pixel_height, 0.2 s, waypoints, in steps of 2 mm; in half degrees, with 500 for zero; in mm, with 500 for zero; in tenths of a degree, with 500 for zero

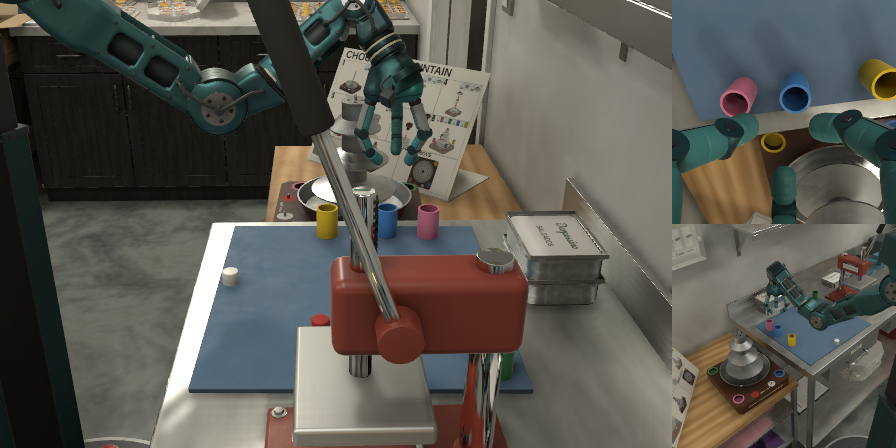R 95 418 1154, 4 100 2, -77 2 63, 41, tips 0 -29 153, 25 14 152, -25 14 152. Base. Camera 1458, 0 43 90, 100 0 0

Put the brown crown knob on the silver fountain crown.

R401171513499498501501t500500500i501500500m499500501
